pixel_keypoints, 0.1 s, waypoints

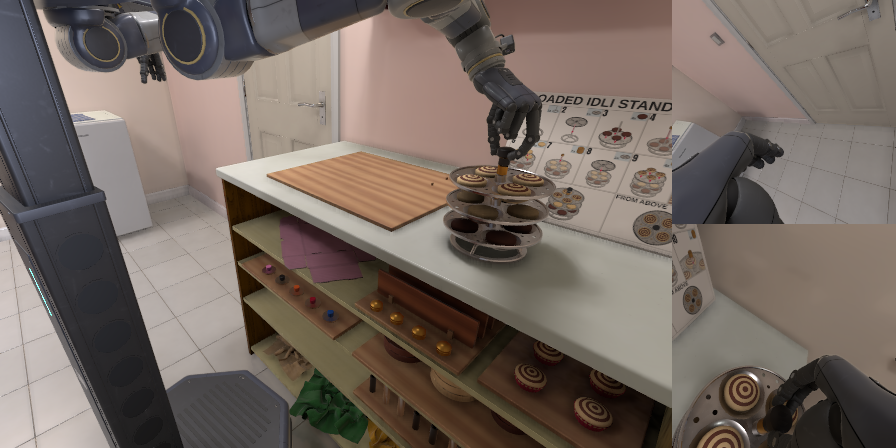R 305 -132 619, 2 90 44, 58 35 -73, 20, tips 13 28 124, 23 64 126, 5 63 125, -10 43 56, -22 42 51. L -578 -461 1097, 1 90 44, -1 44 -90, 96, tips 15 12 123, 21 -106 124, 4 -106 125, -13 -107 122, -28 -104 102. Base. Camera 1230, -1 -90 -44

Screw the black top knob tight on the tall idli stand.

R684280502661386494676391510t500499500i499501500m500501500r500500500l501499501 L308217500 B501500500
